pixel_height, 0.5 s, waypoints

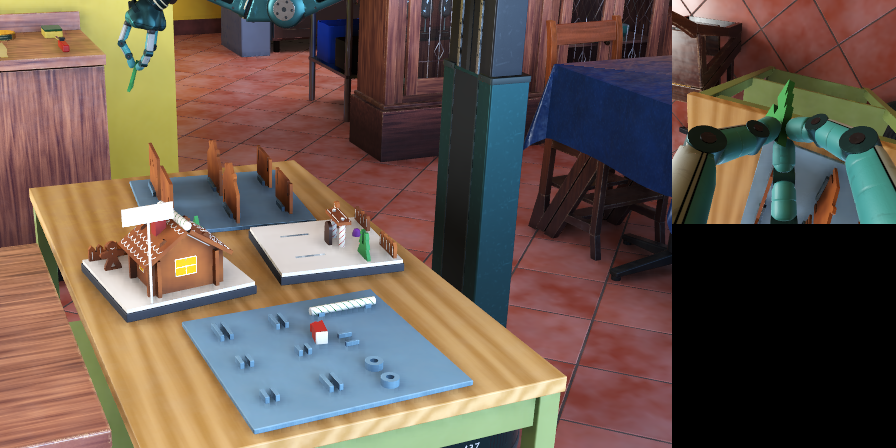R -477 528 2425, -23 97 -2, 97 23 6, 6, tips 0 -12 152, 10 6 151, -10 6 151. Base. Camera 783, 1 36 93, 100 -2 0

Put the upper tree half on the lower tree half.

R178085234506460498494t500511494i493490495m504492496
